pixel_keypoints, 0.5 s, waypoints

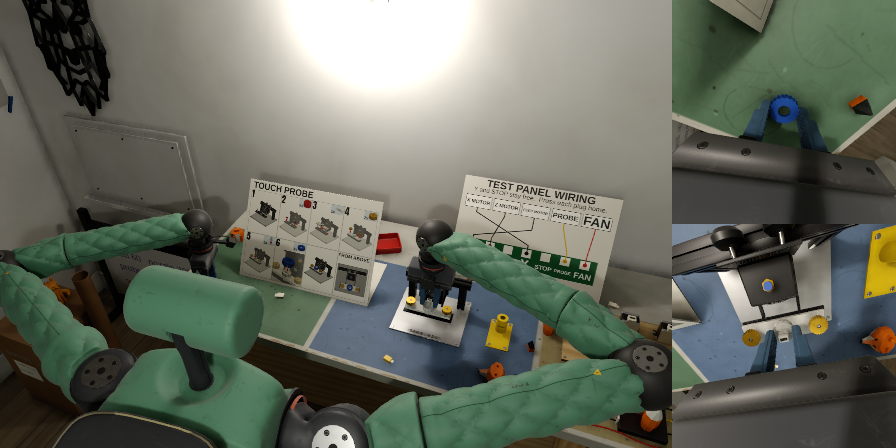R 242 199 1345, 5 80 59, 92 19 -33, 23. L -384 169 1583, 5 80 60, -10 60 -80, 39. Base. Camera 1078, -5 -80 -60

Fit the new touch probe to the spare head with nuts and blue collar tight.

R611547467 L367511471374567475376550471 B500500499
